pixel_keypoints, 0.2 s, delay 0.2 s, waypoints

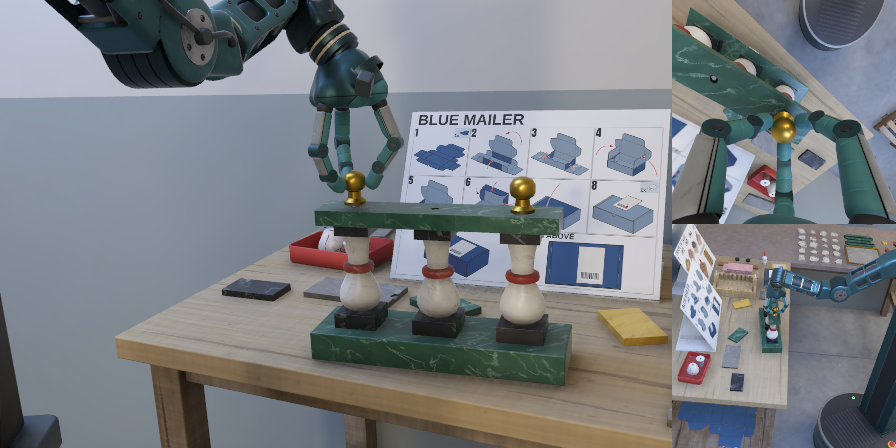R 22 -57 972, 6 98 19, -95 0 32, 31, tips 0 -24 151, 20 12 151, -20 12 151. Base. Camera 428, -6 -97 -25

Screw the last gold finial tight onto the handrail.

R505291494533426523499439475t500499501i501501500m501500501 B500500501
